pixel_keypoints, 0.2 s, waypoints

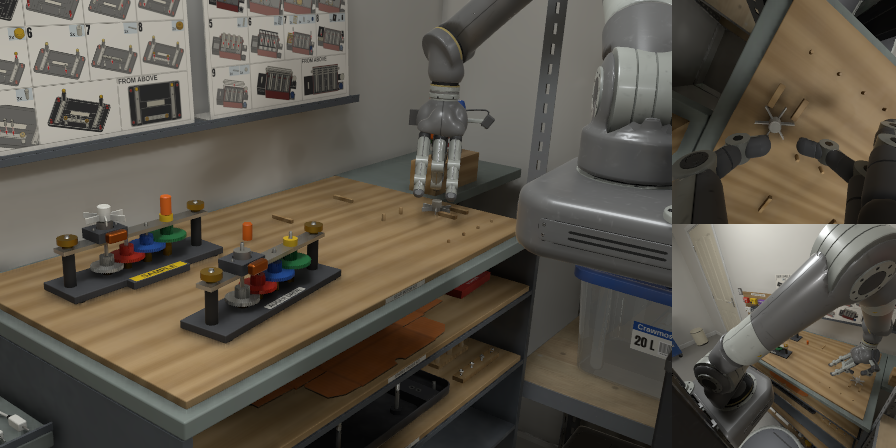R 203 -77 1597, -5 97 25, -15 24 -96, 30, tips 0 -28 158, 30 122 159, 0 25 160, -30 125 157. Base. Camera 1375, 4 -95 -32

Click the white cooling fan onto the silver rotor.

R606356506601440508600448505t500500500i500503497m500500500r500500500 B500500500
